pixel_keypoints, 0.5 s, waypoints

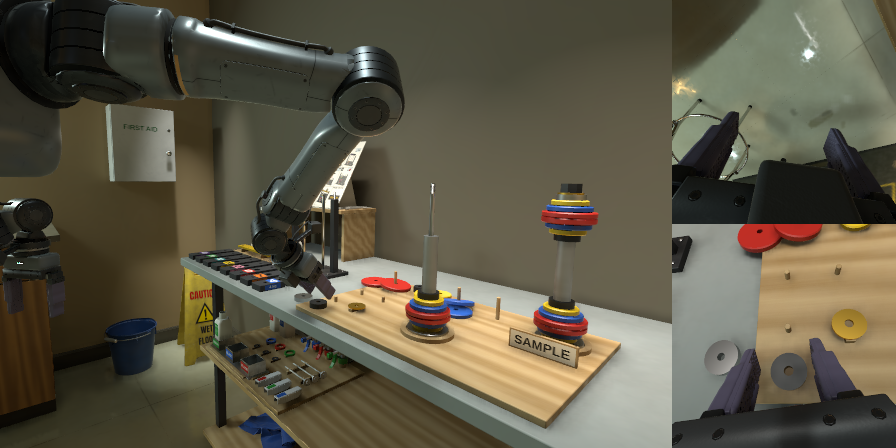R -39 155 872, 47 65 60, 74 8 -67, 54. L -660 186 808, -1 99 12, 99 3 -15, 94. Base. Camera 309, 1 -99 -12

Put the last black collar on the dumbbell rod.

R456566502472604502494614502 L197545500 B500500500
